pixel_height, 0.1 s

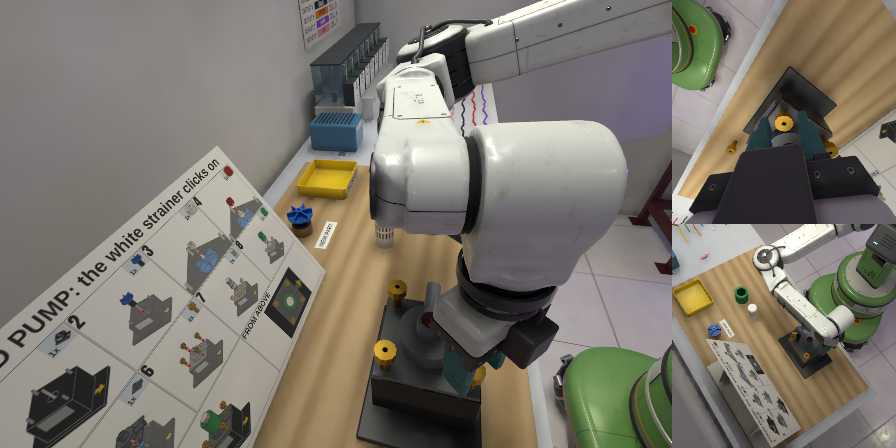R 111 349 178, 0 100 0, -86 0 -52, 39. Base. Camera 494, -6 63 77, 100 10 0

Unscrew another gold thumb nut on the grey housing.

R472367139
